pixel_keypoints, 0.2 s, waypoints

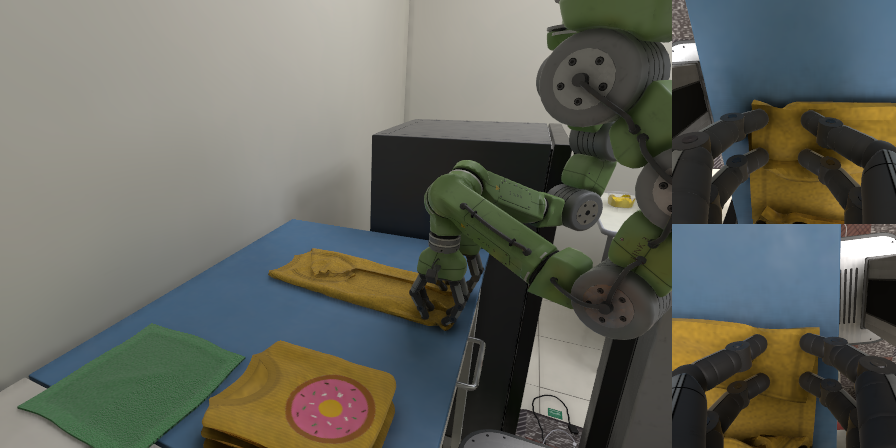R 284 145 935, 1 94 35, 87 16 -47, 25, tips 18 -21 147, 18 21 147, -18 21 147, -18 -21 147. L 215 186 828, 1 94 35, -87 -16 47, 25, tips 18 21 146, 18 -21 147, -18 -21 147, -18 21 146. Base. Camera 488, -1 -94 -35

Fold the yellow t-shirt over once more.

R622520501608586501627593501t500500500i500499500m500500500r500500500 L605553501592626499610634502t500499500i500501500m500500500r500499500 B500500500
